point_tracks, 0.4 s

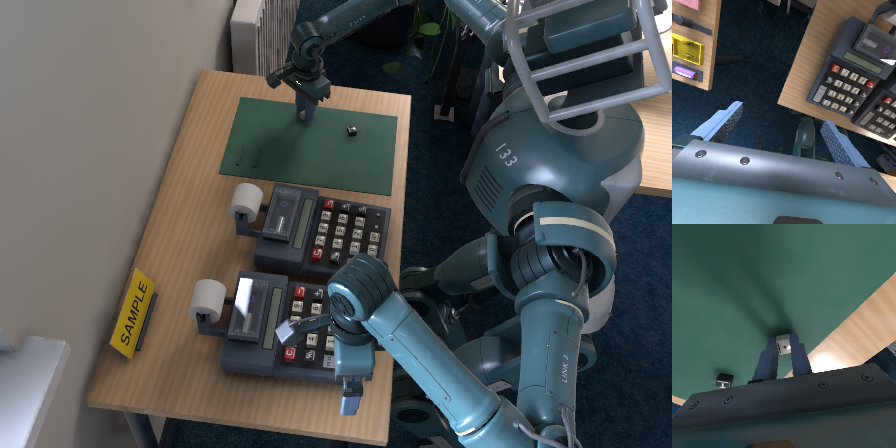R -72 -260 1653, -6 60 80, -70 -60 39, 17. L 15 199 982, -6 61 79, -4 -80 60, 110. Base. Camera 1963, 7 -61 -79
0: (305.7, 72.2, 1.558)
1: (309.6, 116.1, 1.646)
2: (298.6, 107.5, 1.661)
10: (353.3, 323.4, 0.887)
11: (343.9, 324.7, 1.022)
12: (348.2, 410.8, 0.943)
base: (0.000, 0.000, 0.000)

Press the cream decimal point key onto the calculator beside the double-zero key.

0: (311.2, 68.8, 1.518)
1: (313.8, 112.9, 1.608)
2: (304.5, 106.3, 1.619)
